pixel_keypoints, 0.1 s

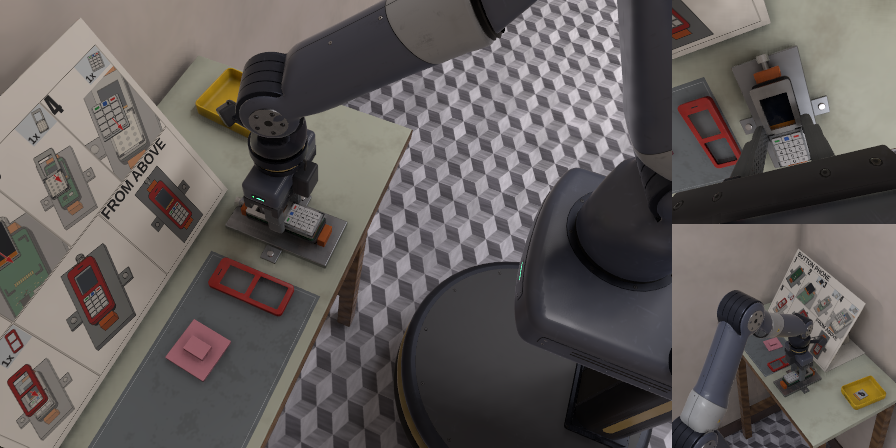R -71 -20 765, -2 51 86, 41 -78 47, 41. Base. Camera 698, 3 -51 -86

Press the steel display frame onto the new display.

R443401504441500507456459500 B500500500
